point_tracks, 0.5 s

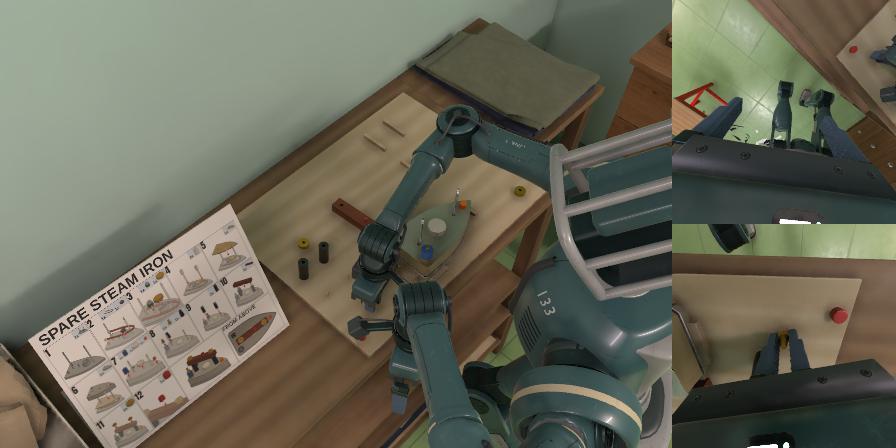R 76 161 1553, -1 60 80, -50 69 -53, 15. L 115 237 1199, 0 61 79, 30 -76 58, 110. Base. Camera 1361, 0 -61 -79
0: (374.9, 268.7, 1.457)
1: (376.1, 295.0, 1.562)
2: (368.0, 307.5, 1.543)
10: (413.6, 334.9, 1.104)
11: (417.0, 337.5, 1.237)
12: (396.7, 408.8, 1.162)
base: (0.000, 0.000, 0.000)

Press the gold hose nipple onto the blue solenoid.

0: (401.8, 231.1, 1.437)
1: (399.4, 262.8, 1.538)
2: (394.9, 269.9, 1.527)
10: (413.7, 334.9, 1.104)
11: (417.1, 337.5, 1.237)
12: (396.8, 408.8, 1.161)
